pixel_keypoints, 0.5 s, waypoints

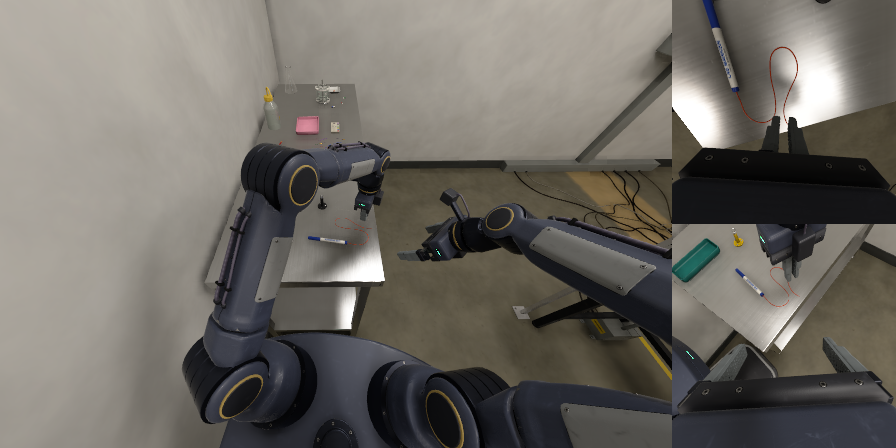R 209 46 574, -38 17 91, 75 -53 41, 110. L 96 -30 754, 0 62 79, 38 -73 57, 11. Camera 1494, 0 -62 -79

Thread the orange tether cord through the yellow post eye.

R621517500 L528466572527495563524505565
